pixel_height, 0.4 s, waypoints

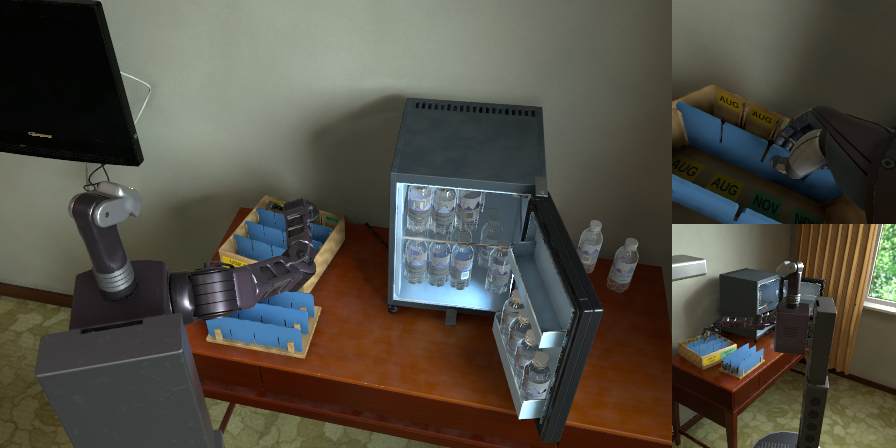R -159 1334 1538, -27 93 25, 47 -10 88, 12, tips 13 27 104, 20 52 105, 5 51 105, -9 34 53, -18 32 48. Base. Camera 1425, -2 66 75, 100 3 0

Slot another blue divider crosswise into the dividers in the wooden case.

R295209144500498500500t500500500i500499500m500500500r500500502l500500502 B500500500
